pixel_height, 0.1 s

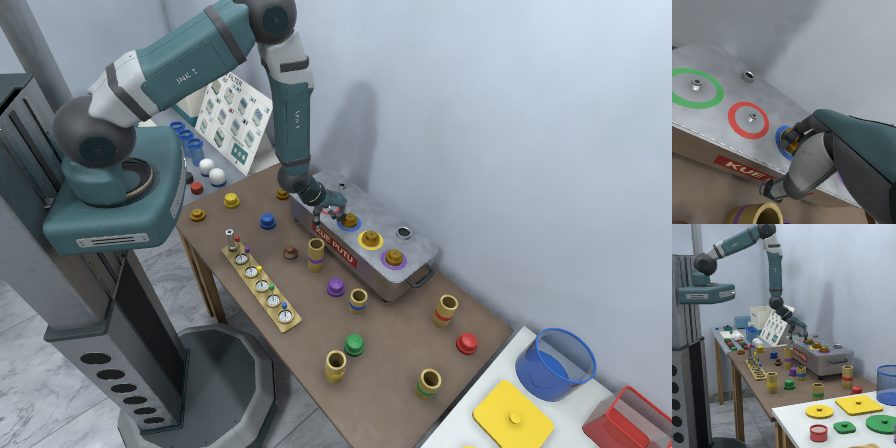R 27 759 745, 0 100 0, 90 0 44, 36, tips 15 9 124, 18 76 126, 7 44 74. Camera 900, 4 72 69, 100 -6 0

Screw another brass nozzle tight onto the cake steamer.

R335216141500498500506t500500500i500512500m500500499
